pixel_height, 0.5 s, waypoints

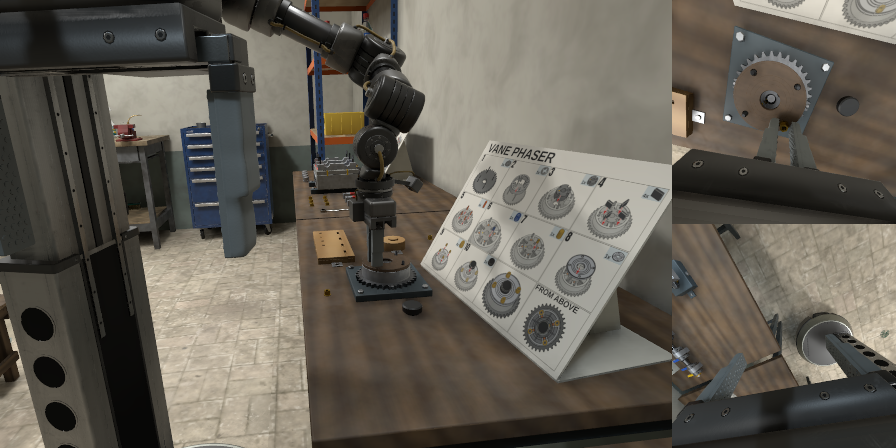R -108 56 200, 0 100 0, -99 0 10, 110. L 65 284 755, 0 100 0, 19 0 -98, 16. Base. Camera 352, -1 27 96, 100 3 0

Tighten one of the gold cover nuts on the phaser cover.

R118228296 L374257068500364500500 B500500500
